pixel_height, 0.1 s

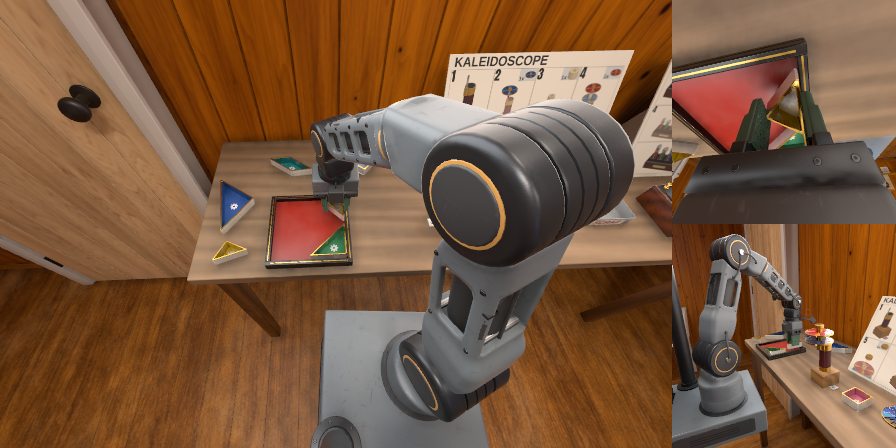R -1 512 392, 1 100 0, 100 -1 3, 37. Base. Head 1 57. Camera 568, 0 84 54, 100 0 0

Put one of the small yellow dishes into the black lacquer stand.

R335202050500500500463 B500500500
